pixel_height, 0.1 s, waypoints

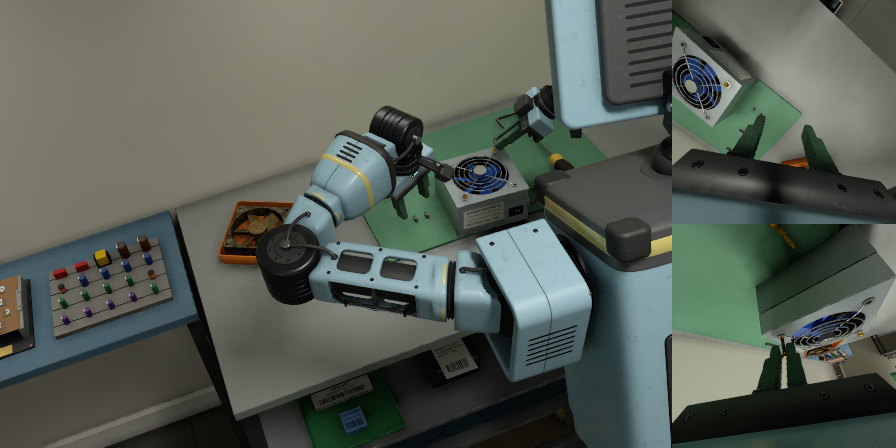R 214 1105 1280, -72 70 5, -9 -3 -100, 8. L 14 1043 1057, 9 98 16, -72 17 -67, 52. Base. Camera 1235, -9 71 69, 99 13 0

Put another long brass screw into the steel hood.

R499143120500500499497 L412201191 B500500500
